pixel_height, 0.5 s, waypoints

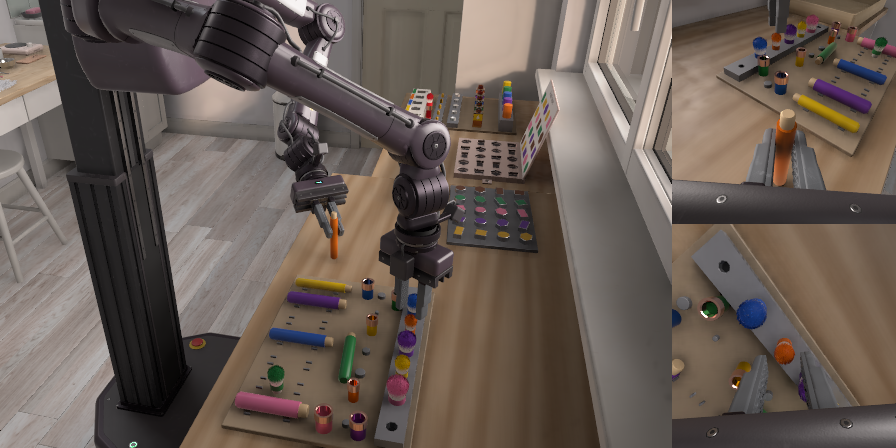R 122 615 805, 0 100 0, 72 0 -69, 30. L -6 623 1065, 33 43 -84, -93 0 -36, 14. Base. Camera 692, 0 50 87, 100 0 0

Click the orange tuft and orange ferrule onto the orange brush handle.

R409325035501500499500 L333229069500500500486 B500500500
